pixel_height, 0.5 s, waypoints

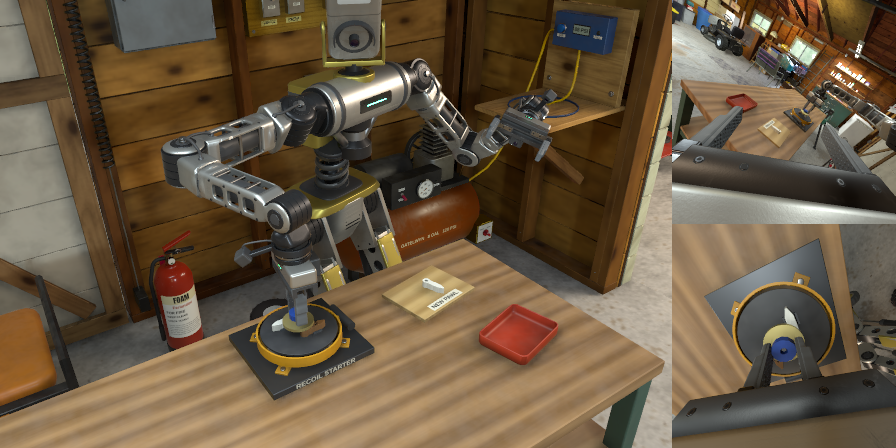R -94 661 863, 0 100 0, -39 0 92, 31. L 389 509 1264, -45 7 -89, -85 -32 41, 110. Base. Camera 745, -2 49 87, 100 4 0

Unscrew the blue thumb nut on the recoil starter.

R296311084499373500495 L513144235500500500500 B500500500
